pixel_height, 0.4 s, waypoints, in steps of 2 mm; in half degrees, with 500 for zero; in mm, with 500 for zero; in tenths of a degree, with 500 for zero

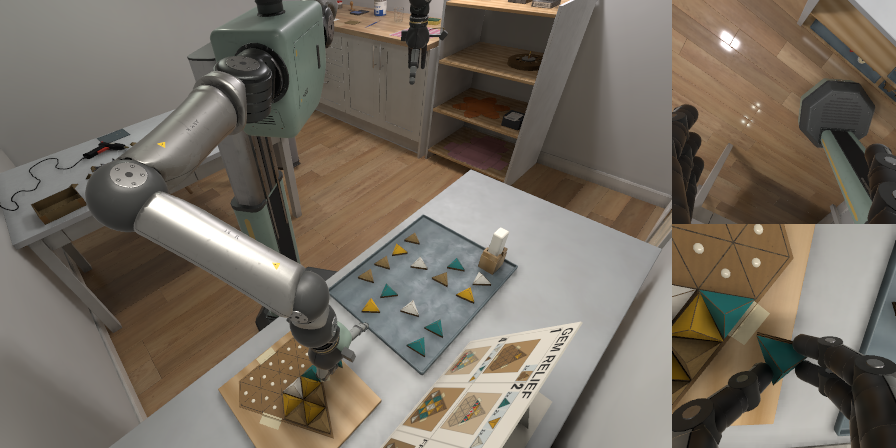R -50 725 357, 10 97 22, 51 -24 83, 17, tips 0 -18 145, 23 16 147, 0 17 147, -23 89 140. L 247 459 1272, 0 100 0, -26 0 -96, 126, tips 0 76 145, 23 -74 147, 0 -74 147, -23 -74 147. Base. Camera 1653, -5 68 73, 100 7 0

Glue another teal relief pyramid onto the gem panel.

R297385465513492494485t500506498i500494498m500495498r500499501 L414071597 B500500500
